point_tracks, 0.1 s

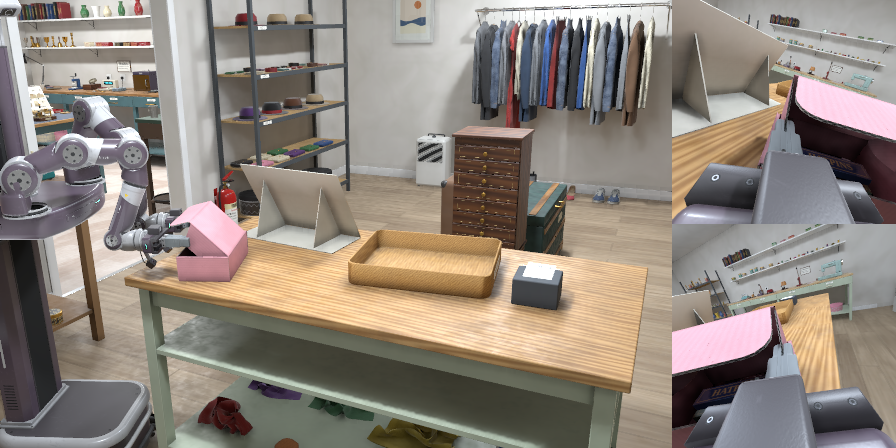R -453 53 1927, 99 3 -15, -15 36 -92, 2. L -439 -7 2137, 100 -2 -1, -1 23 -97, 2. Base. Camera 1514, -2 -96 -30
0: (148.0, 239.3, 1.944)
1: (186.8, 239.1, 1.937)
2: (184.2, 241.9, 1.917)
10: (168.7, 221.7, 2.138)
11: (203.6, 221.5, 2.126)
12: (205.0, 220.1, 2.147)
base: (0.000, 0.000, 0.000)

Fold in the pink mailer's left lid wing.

0: (147.9, 239.7, 1.945)
1: (187.4, 239.2, 1.943)
2: (183.1, 243.8, 1.910)
10: (168.8, 221.3, 2.138)
11: (203.9, 221.5, 2.128)
12: (205.1, 220.2, 2.148)
